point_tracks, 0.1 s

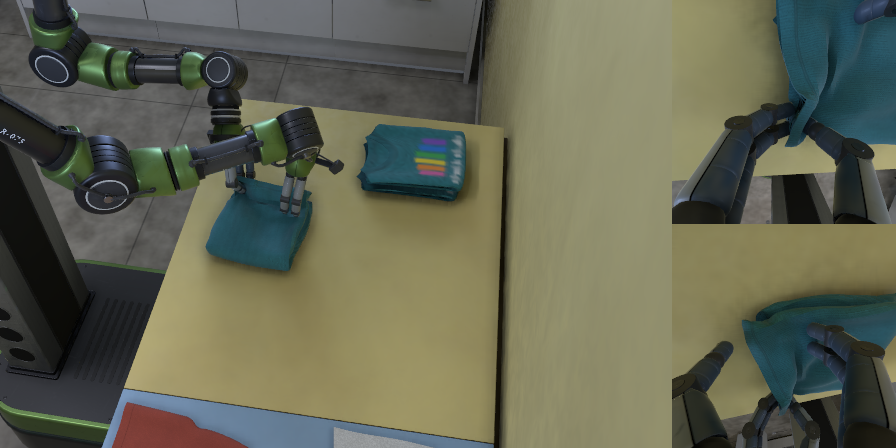R -83 -53 1586, -14 70 70, -21 67 -71, 81, tips 0 -65 142, 12 33 147, -12 33 147. L -191 -88 1621, 18 72 67, -20 70 -69, 0, tips 0 20 143, 12 3 144, -12 5 144. Base. Camera 1994, 0 -63 -77
0: (300.9, 152.2, 1.502)
1: (300.2, 181.2, 1.622)
2: (288.1, 213.3, 1.550)
3: (0.000, -0.065, 0.142)
4: (0.012, 0.033, 0.147)
5: (-0.012, 0.033, 0.147)
10: (227.8, 135.3, 1.540)
11: (242.2, 184.1, 1.614)
12: (244.9, 177.7, 1.627)
13: (0.000, 0.020, 0.143)
14: (0.012, 0.003, 0.144)
15: (-0.012, 0.005, 0.144)
base: (0.000, 0.000, 0.000)

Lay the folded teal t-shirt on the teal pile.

0: (300.1, 155.2, 1.496)
1: (299.4, 183.9, 1.617)
2: (287.2, 216.4, 1.545)
4: (0.012, 0.034, 0.147)
5: (-0.012, 0.034, 0.147)
10: (227.9, 135.3, 1.540)
11: (242.2, 184.1, 1.614)
12: (245.0, 177.7, 1.628)
13: (0.000, 0.001, 0.135)
14: (0.012, 0.018, 0.136)
15: (-0.012, 0.019, 0.136)
